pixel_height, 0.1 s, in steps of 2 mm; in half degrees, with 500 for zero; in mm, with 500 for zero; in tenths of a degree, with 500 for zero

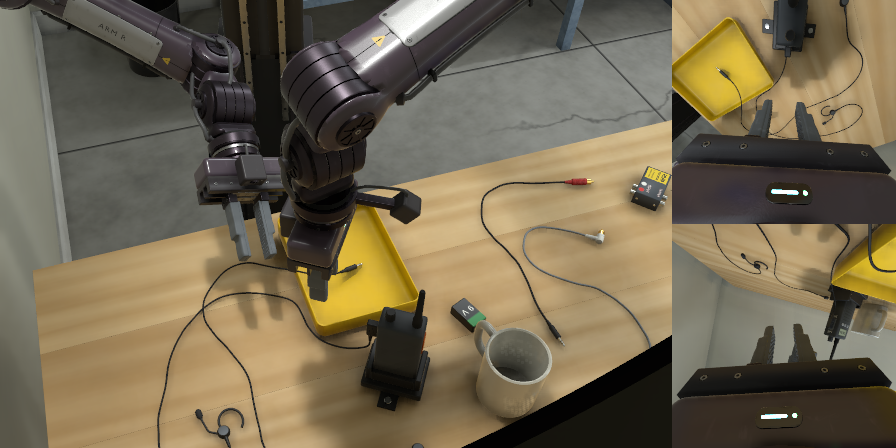R -90 736 610, 24 38 -89, 86 33 38, 24. L -3 698 536, 1 100 1, -28 1 -96, 30. Base. Camera 1668, 1 75 66, 100 -2 0

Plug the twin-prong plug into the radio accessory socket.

R255248466 L319272488500500500500 B500500500
